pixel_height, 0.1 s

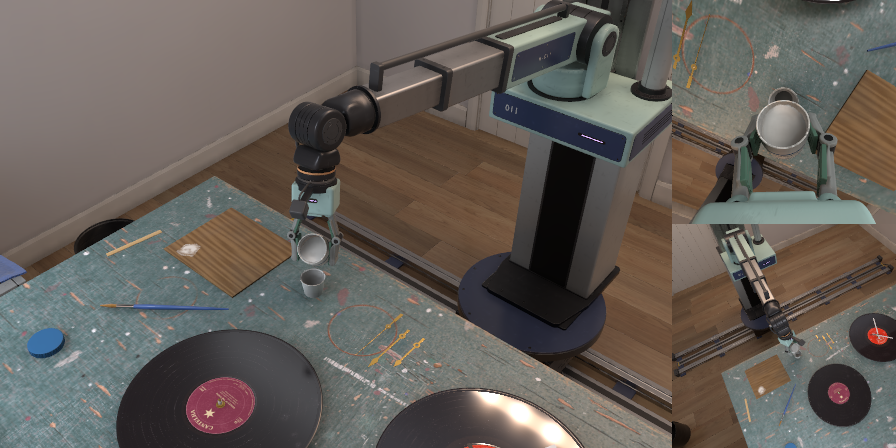R -63 811 936, -6 97 -25, -97 0 23, 52. Camera 879, -2 62 78, 100 3 0

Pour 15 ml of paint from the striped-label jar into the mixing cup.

R314253068500500500494
